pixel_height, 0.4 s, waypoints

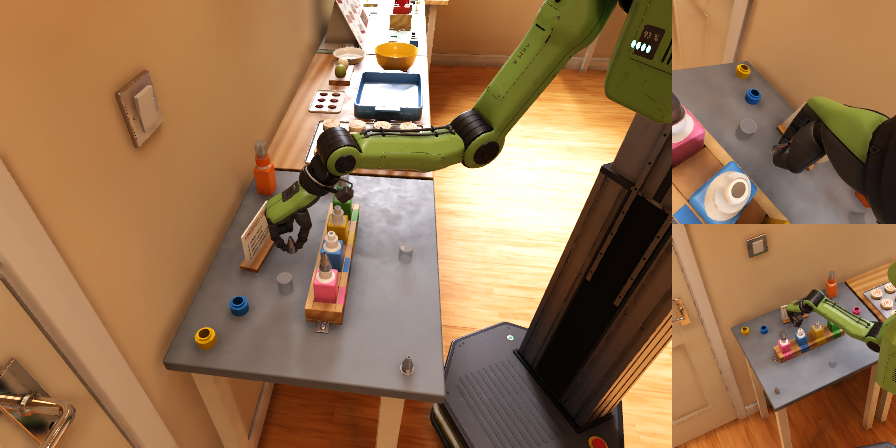R -104 594 628, 0 100 0, -99 0 -16, 6, tips 15 30 124, 16 58 125, 7 44 64, -10 42 56. Base. Camera 657, -1 65 76, 100 2 0

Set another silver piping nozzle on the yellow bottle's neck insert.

R316206136500509500494t502514496i502486495m500501499r500502499
